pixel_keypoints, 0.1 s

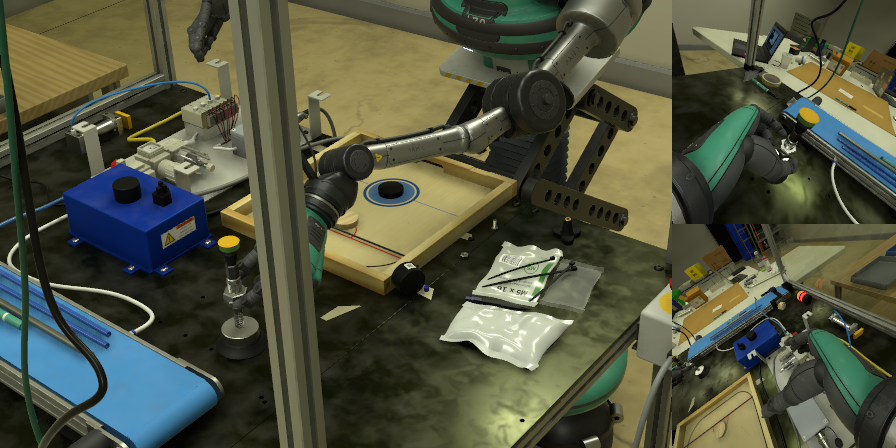R -169 -299 1781, 18 90 -40, -98 21 4, 96, tips 15 -12 123, 21 106 124, 4 106 125, -13 107 122, -28 104 102. L -123 85 1392, -77 61 17, -22 -50 84, 24, tips 15 -20 124, 15 -74 125, 7 -43 74, -10 -40 66, -22 -39 60. Camera 1672, -6 -85 -53

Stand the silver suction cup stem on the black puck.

R386141500 L475511500402588495404607504t500489500i500512500m500500500r500500501l500500500
